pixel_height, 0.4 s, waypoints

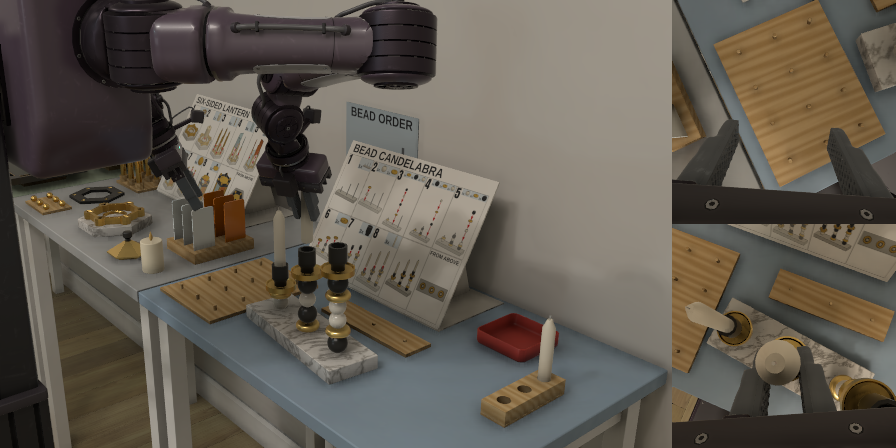R -51 455 1319, 18 89 42, 91 0 -41, 20. L -285 512 1566, 44 90 7, 16 0 -99, 70. Base. Camera 709, 0 34 94, 100 0 0

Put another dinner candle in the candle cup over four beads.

R305224230500500500494 L195197197 B501500500
